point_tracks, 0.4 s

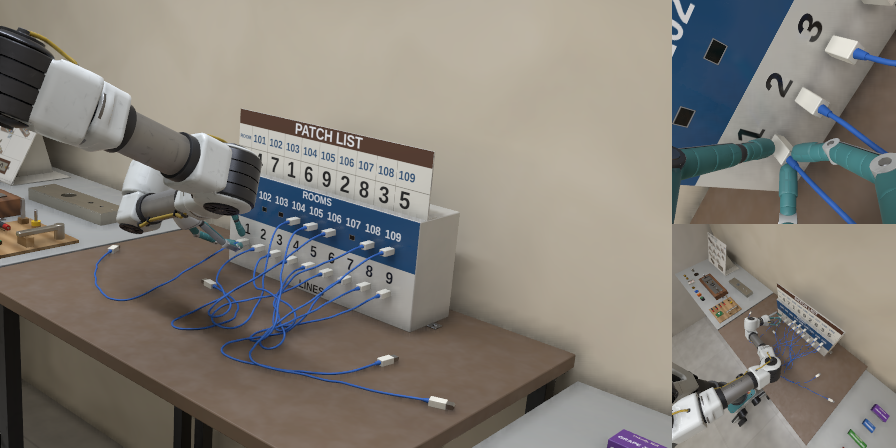R -216 34 1901, 52 40 76, -43 89 -17, 15, tips 0 -16 199, 8 9 200, -9 10 200. Base. Camera 646, 7 -96 -28
0: (201.5, 216.1, 1.810)
1: (239.8, 231.4, 1.904)
2: (232.7, 245.5, 1.898)
3: (0.000, -0.016, 0.199)
4: (0.008, 0.009, 0.200)
5: (-0.009, 0.010, 0.200)
base: (0.000, 0.000, 0.000)

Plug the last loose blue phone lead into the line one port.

0: (199.6, 213.3, 1.805)
1: (236.7, 232.2, 1.898)
2: (228.7, 246.1, 1.890)
3: (0.000, -0.017, 0.199)
4: (0.009, 0.009, 0.200)
5: (-0.010, 0.010, 0.200)
